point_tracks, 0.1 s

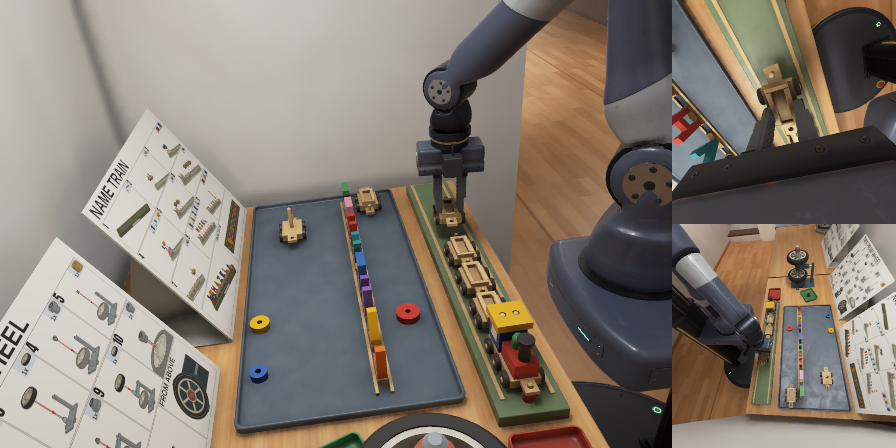R 206 -36 1002, 10 85 52, 99 -7 -8, 27. Base. Camera 601, -10 -85 -52
0: (448.6, 142.6, 0.939)
1: (435.2, 204.2, 1.004)
2: (461.2, 202.4, 1.000)
base: (0.000, 0.000, 0.000)

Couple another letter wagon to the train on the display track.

0: (451.3, 149.0, 0.942)
1: (440.4, 210.4, 1.005)
2: (460.9, 207.8, 1.005)
